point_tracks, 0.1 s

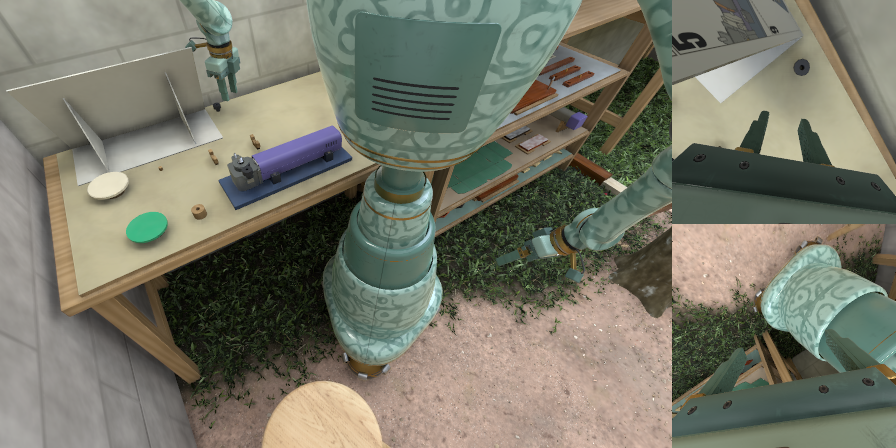R 487 94 906, -39 40 83, -90 4 -44, 110. L -335 -413 1061, -5 62 79, 31 -74 60, 42. Base. Camera 1408, -1 -64 -77
0: (557.8, 242.3, 0.807)
1: (531.3, 255.8, 0.935)
2: (499.4, 260.1, 0.878)
10: (220.3, 53.0, 0.967)
11: (233.3, 86.8, 1.079)
12: (223.4, 96.6, 1.042)
base: (0.000, 0.000, 0.000)

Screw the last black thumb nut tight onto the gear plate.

0: (557.8, 242.4, 0.807)
1: (531.4, 255.9, 0.935)
2: (499.4, 260.1, 0.878)
10: (213.4, 52.0, 0.981)
11: (224.3, 85.7, 1.093)
12: (218.8, 95.7, 1.054)
